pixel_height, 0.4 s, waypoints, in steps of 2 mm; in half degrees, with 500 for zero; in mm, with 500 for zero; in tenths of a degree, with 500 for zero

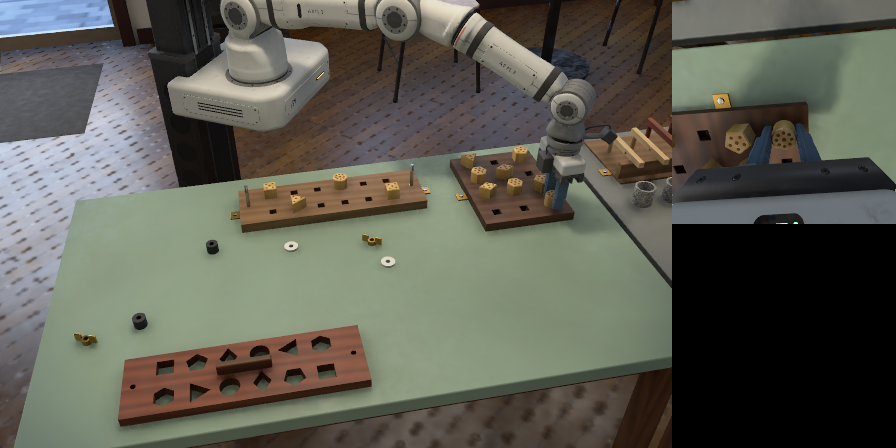R 421 825 1114, 0 100 1, 17 1 -99, 32. Base. Camera 1642, -3 62 79, 100 4 0

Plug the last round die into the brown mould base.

R553192414500500500489 B500500500
